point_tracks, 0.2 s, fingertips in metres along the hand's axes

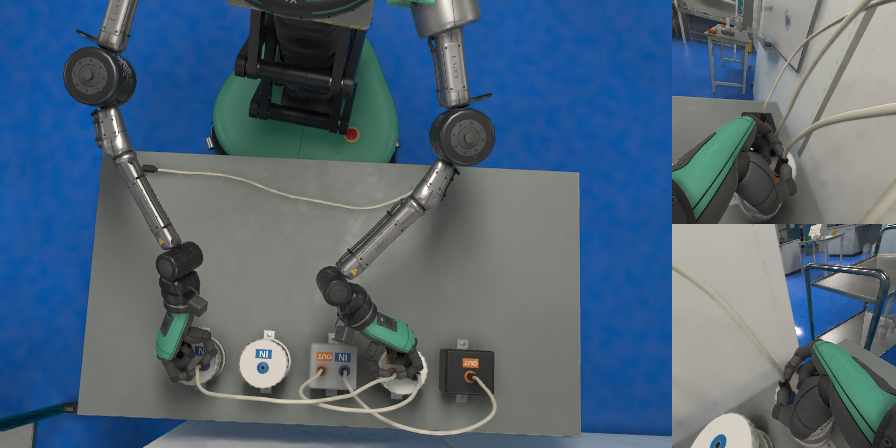R -240 263 1310, 49 65 58, -75 65 -10, 3, tips 17 34 106, 19 58 108, 7 45 62, -10 43 55, -22 42 50. L 105 280 1308, 3 86 50, -100 1 3, 3, tips 18 -34 106, 18 -58 108, 6 -46 63, -10 -44 55, -22 -43 51. Base. Camera 1474, 2 -15 -99
0: (160.8, 330.8, 1.240)
1: (207.2, 363.9, 1.311)
2: (197.6, 372.3, 1.309)
3 thumb: (0.017, 0.034, 0.106)
4 index: (0.019, 0.058, 0.108)
5 middle: (0.007, 0.045, 0.062)
6 ring: (-0.010, 0.043, 0.055)
7 little: (-0.022, 0.042, 0.050)
10: (394.1, 325.0, 1.247)
11: (386.8, 377.5, 1.308)
12: (399.7, 377.4, 1.308)
13 thumb: (0.018, -0.034, 0.106)
14 index: (0.018, -0.058, 0.108)
15 middle: (0.006, -0.046, 0.063)
16 ring: (-0.010, -0.044, 0.055)
17 little: (-0.022, -0.043, 0.051)
base: (0.000, 0.000, 0.000)

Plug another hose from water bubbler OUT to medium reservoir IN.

0: (161.9, 330.3, 1.247)
1: (207.5, 363.9, 1.318)
2: (199.0, 371.2, 1.316)
3 thumb: (0.018, 0.044, 0.101)
4 index: (0.021, 0.047, 0.101)
6 ring: (-0.010, 0.044, 0.056)
10: (393.1, 324.8, 1.254)
11: (386.7, 377.1, 1.315)
12: (397.8, 377.0, 1.315)
13 thumb: (0.019, -0.044, 0.101)
14 index: (0.020, -0.048, 0.102)
16 ring: (-0.010, -0.044, 0.056)
17 little: (-0.021, -0.043, 0.051)
